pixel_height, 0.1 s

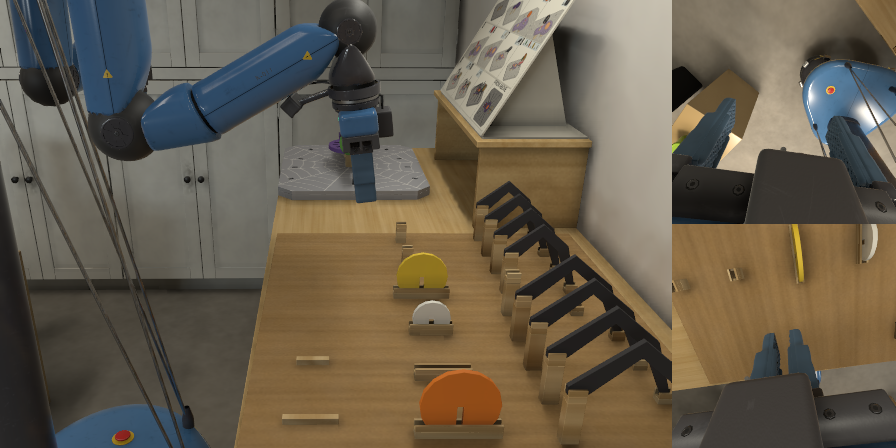R 43 307 866, 12 99 2, 2 2 -100, 13. L -465 344 1489, 0 100 1, 55 1 -84, 94. Base. Camera 470, 0 38 92, 100 -1 0

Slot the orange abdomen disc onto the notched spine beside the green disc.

R380209157497500502500 L134114126 B500500500
